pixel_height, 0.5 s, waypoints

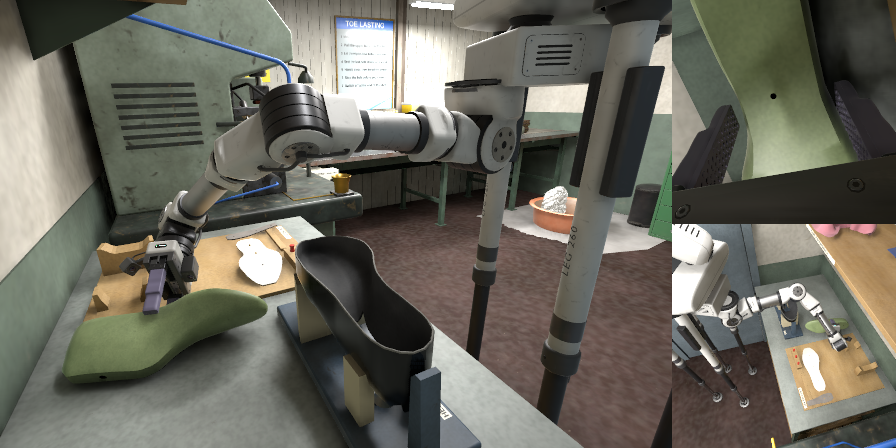R -290 319 471, 15 45 -88, -7 89 44, 71. Base. Camera 366, -1 34 94, 100 3 0

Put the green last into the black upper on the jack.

R159321044498500500484 B500500500
